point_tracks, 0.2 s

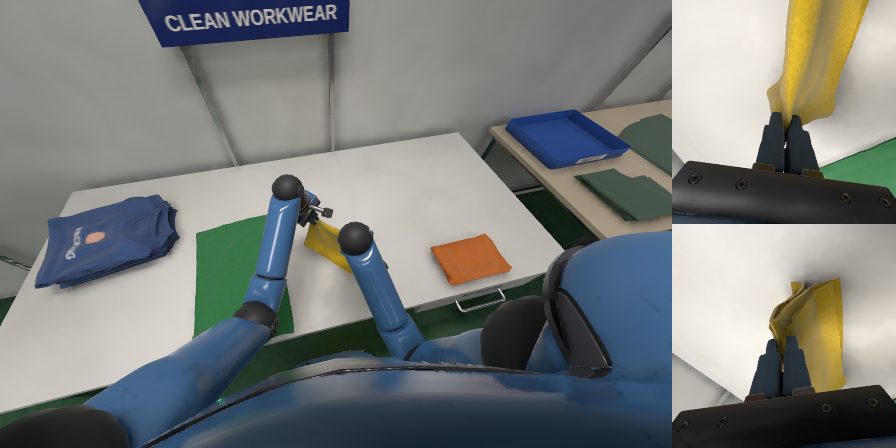R 70 67 738, 13 16 98, -56 83 -6, 8. L -77 -16 795, 19 31 93, -53 83 -17, 9. Base. Head -12 55. Camera 1596, 0 -57 -82
0: (355.9, 241.4, 0.620)
1: (359.9, 240.8, 0.738)
2: (354.9, 248.3, 0.737)
10: (300.5, 204.6, 0.683)
11: (309.7, 221.8, 0.792)
12: (314.4, 214.8, 0.797)
base: (0.000, 0.000, 0.000)
head: (-0.211, 0.961)

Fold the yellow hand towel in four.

0: (355.6, 233.4, 0.628)
1: (358.5, 233.0, 0.747)
2: (355.2, 240.1, 0.745)
10: (296.5, 204.7, 0.677)
11: (306.3, 219.6, 0.789)
12: (309.4, 213.1, 0.793)
